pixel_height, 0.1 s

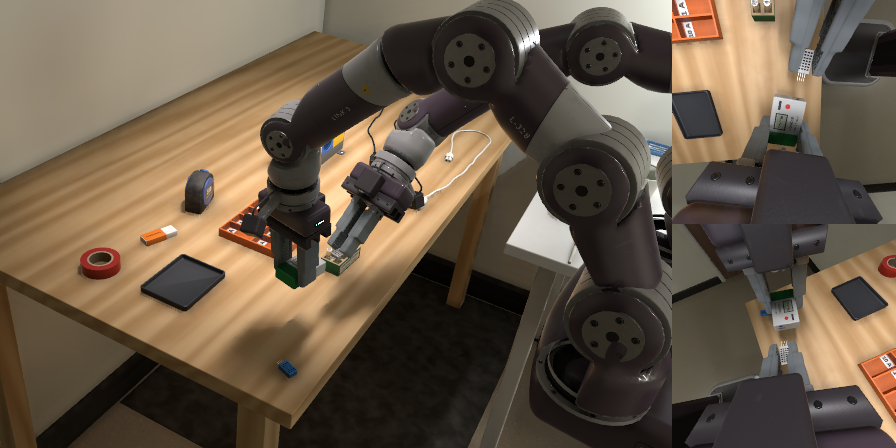R 75 608 871, -49 68 -54, -74 1 67, 14. L 6 613 810, 8 99 7, 73 -1 -68, 39. Camera 731, 6 55 83, 99 -11 0

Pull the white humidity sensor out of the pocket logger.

R342244124500500500494 L294268117500498500490
